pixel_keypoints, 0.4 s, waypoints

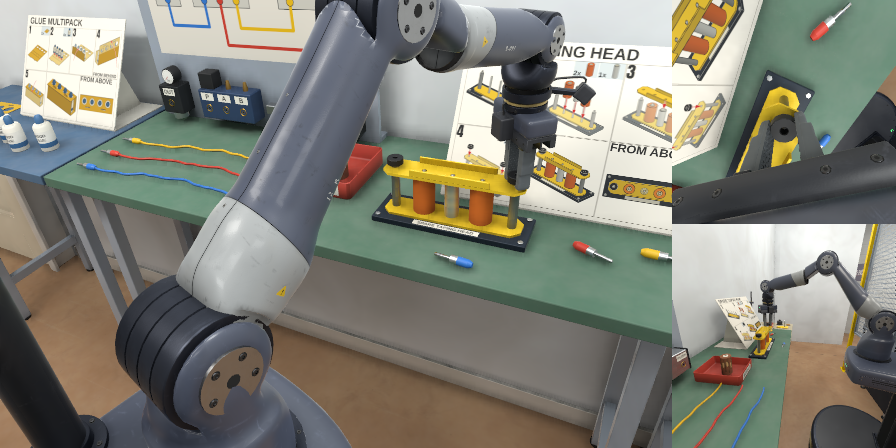R 294 -77 875, 9 83 55, 22 53 -82, 27. Camera 565, -9 -83 -56

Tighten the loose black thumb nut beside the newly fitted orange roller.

R686324500681425485676432515
